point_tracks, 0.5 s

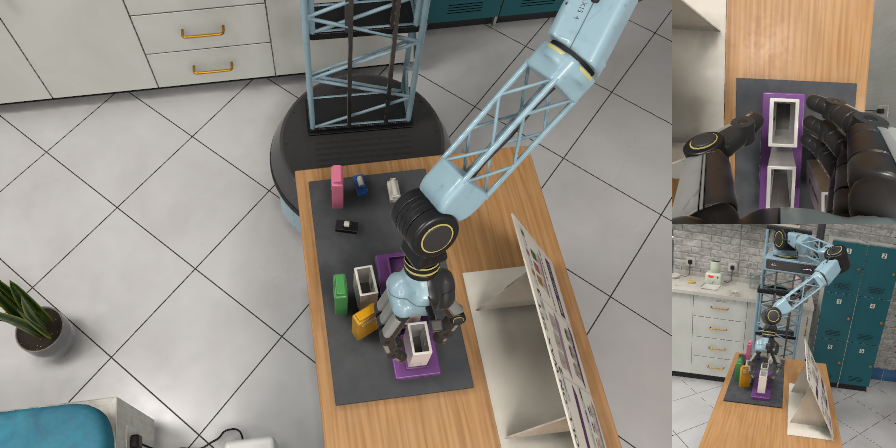R 151 206 1142, 5 75 65, -99 11 -5, 53, tips 0 -40 176, 30 37 178, 0 37 178, -30 37 177. Camera 1229, -1 -45 -89
0: (419.6, 291.0, 1.064)
1: (437.0, 333.4, 1.144)
2: (397.5, 338.2, 1.141)
3: (0.000, -0.040, 0.176)
4: (0.030, 0.037, 0.178)
5: (0.000, 0.037, 0.178)
6: (-0.030, 0.037, 0.177)

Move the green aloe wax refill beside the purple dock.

0: (420.9, 273.3, 1.011)
1: (435.6, 321.1, 1.091)
2: (393.1, 320.2, 1.092)
4: (0.030, 0.038, 0.178)
6: (-0.030, 0.038, 0.177)
